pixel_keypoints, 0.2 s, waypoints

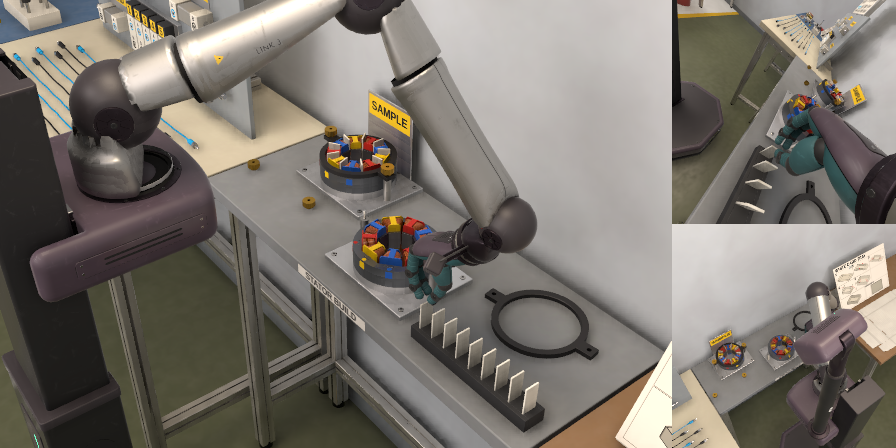R 143 108 1324, -2 78 63, -60 -51 61, 5, tips 15 37 123, 23 57 124, 6 58 124, -10 40 65, -21 39 58. Base. Camera 1806, -2 -81 -58

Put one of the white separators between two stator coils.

R598515500598611499584595502t499496502i501503501m500503501r500500501l500500501 B501500500
